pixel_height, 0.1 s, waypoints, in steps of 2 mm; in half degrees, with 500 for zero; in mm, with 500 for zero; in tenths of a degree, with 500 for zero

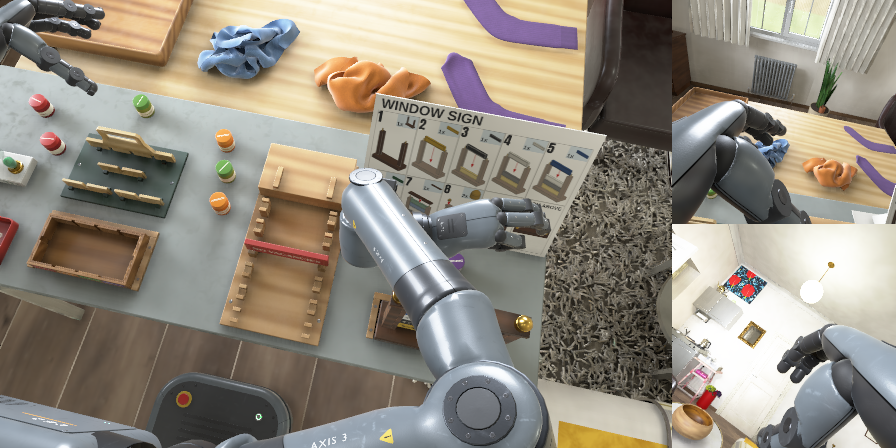R 261 677 254, 82 57 1, 57 -82 1, 60, tips 16 8 123, 27 85 125, 6 85 125, -13 41 66. L -333 541 461, 74 67 8, 14 -3 -99, 96, tips 17 13 122, 29 -106 123, 6 -107 125, -18 -107 121. Base. Camera 1858, 0 93 36, 100 0 0

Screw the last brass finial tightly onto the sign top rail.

done
